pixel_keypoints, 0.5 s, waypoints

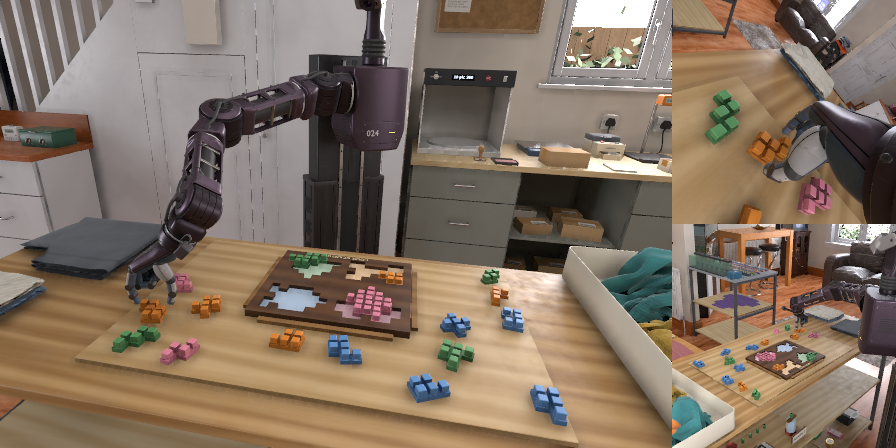R -335 137 725, -3 93 37, -100 -2 -4, 31, tips 13 10 104, 13 70 106, 5 37 62, -9 34 56, -18 33 50. Base. Camera 444, 3 -93 -36

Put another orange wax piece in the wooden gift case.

R310532508329620508310619508t500508500i500489500m500500499l500500500 B500500500
